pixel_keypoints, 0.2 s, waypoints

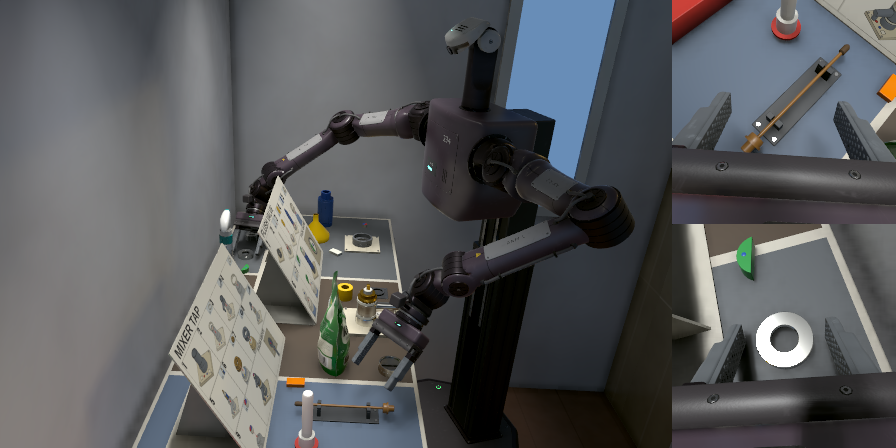R -291 84 1820, -19 91 -36, -98 -13 18, 70. L 78 304 1164, -59 80 -12, -62 -35 71, 90. Base. Camera 860, 4 -91 -41

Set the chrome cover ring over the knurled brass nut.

R418490501423543501397537501 L569646500 B500500500
